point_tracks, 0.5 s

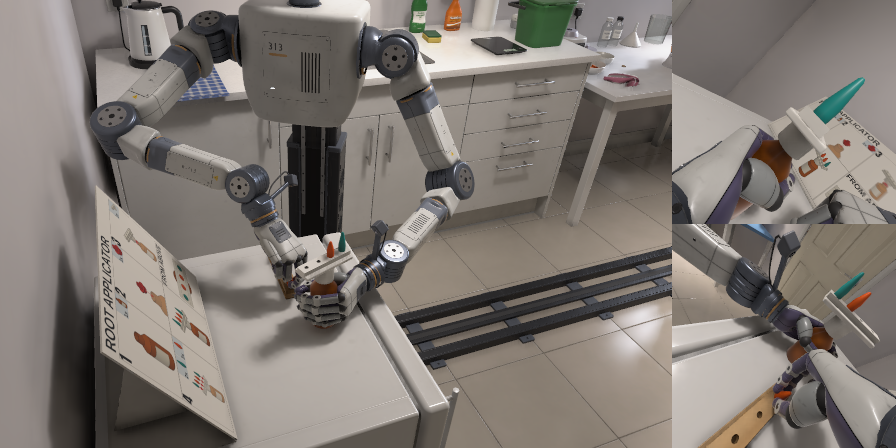R -96 115 1150, -3 82 57, 73 41 -55, 5, tips 15 35 124, 24 53 125, 6 58 125, -10 40 63, -21 39 57. L -69 138 1049, -99 8 -6, -10 -54 84, 0, tips 16 -35 121, 20 -54 122, 5 -45 120, -12 -48 119, -28 -62 108. Base. Camera 1638, 3 -82 -57
0: (288.5, 231.3, 1.081)
1: (285.5, 274.3, 1.157)
2: (293.7, 279.9, 1.143)
3: (0.015, 0.035, 0.124)
4: (0.024, 0.053, 0.125)
5: (0.006, 0.058, 0.125)
6: (-0.010, 0.040, 0.063)
7: (-0.021, 0.039, 0.057)
10: (360.8, 289.2, 1.057)
11: (299.1, 291.1, 1.058)
12: (299.5, 297.8, 1.041)
13: (0.016, -0.035, 0.121)
14: (0.020, -0.054, 0.122)
15: (0.005, -0.045, 0.120)
16: (-0.012, -0.048, 0.119)
17: (-0.028, -0.062, 0.108)
base: (0.000, 0.000, 0.000)

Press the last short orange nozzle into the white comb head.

0: (289.1, 206.9, 1.043)
1: (286.8, 253.6, 1.118)
2: (293.5, 257.9, 1.107)
3: (0.016, 0.048, 0.120)
4: (0.022, 0.048, 0.123)
5: (0.006, 0.049, 0.121)
6: (-0.010, 0.040, 0.059)
7: (-0.021, 0.040, 0.053)
10: (360.5, 290.7, 1.060)
11: (299.0, 292.5, 1.060)
12: (299.4, 299.3, 1.043)
13: (0.015, -0.059, 0.112)
14: (0.020, -0.042, 0.118)
16: (-0.012, -0.047, 0.119)
17: (-0.028, -0.061, 0.108)
